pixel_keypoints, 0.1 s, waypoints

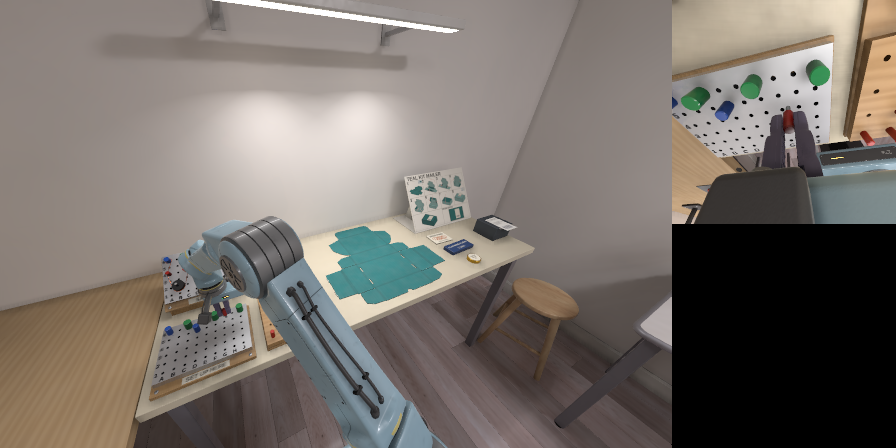R -336 257 661, 1 87 50, 91 -21 36, 10. Camera 610, 0 -87 -50

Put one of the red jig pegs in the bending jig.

R371585505379632508386629502
